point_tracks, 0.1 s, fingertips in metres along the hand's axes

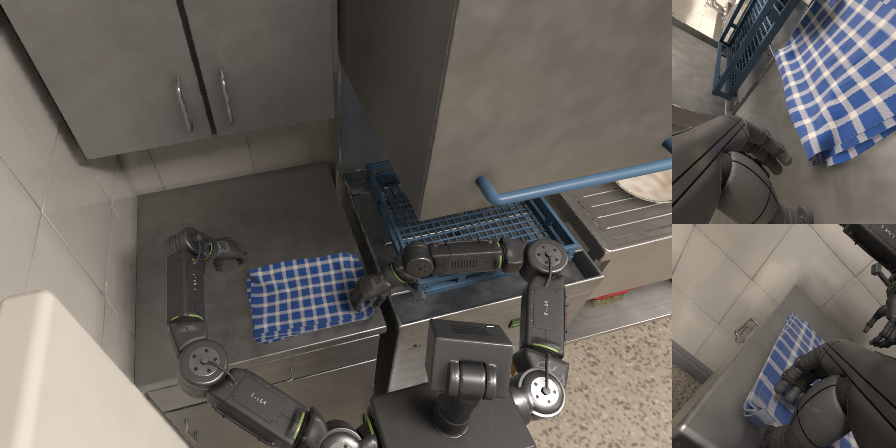R 81 218 1244, -16 66 73, -96 6 -26, 30, tips 13 18 104, 17 61 105, 3 61 105, -10 61 102, -23 62 91. L -283 110 1257, -15 47 87, -88 34 -34, 40, tips 13 -13 104, 18 -66 105, 4 -66 106, -11 -66 102, -23 -67 92. Camera 1188, -1 -65 -76
0: (375.8, 279.2, 1.156)
1: (374.5, 304.3, 1.250)
2: (356.6, 306.2, 1.237)
3 thumb: (0.013, 0.018, 0.104)
4 index: (0.017, 0.061, 0.105)
5 middle: (0.003, 0.061, 0.105)
6 ring: (-0.010, 0.061, 0.102)
7 little: (-0.023, 0.062, 0.091)
10: (227.2, 244.6, 1.152)
11: (218.5, 268.1, 1.246)
12: (240.1, 259.9, 1.267)
13 thumb: (0.013, -0.013, 0.104)
14 index: (0.018, -0.066, 0.105)
15 middle: (0.004, -0.066, 0.106)
16 ring: (-0.011, -0.066, 0.102)
17 little: (-0.023, -0.067, 0.092)

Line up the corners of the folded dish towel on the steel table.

0: (375.5, 278.6, 1.154)
1: (374.2, 303.8, 1.248)
2: (356.3, 305.7, 1.235)
3 thumb: (0.012, 0.018, 0.104)
5 middle: (0.004, 0.061, 0.105)
6 ring: (-0.010, 0.062, 0.102)
7 little: (-0.023, 0.062, 0.092)
13 thumb: (0.013, -0.012, 0.104)
14 index: (0.017, -0.066, 0.105)
15 middle: (0.004, -0.065, 0.105)
17 little: (-0.023, -0.068, 0.092)
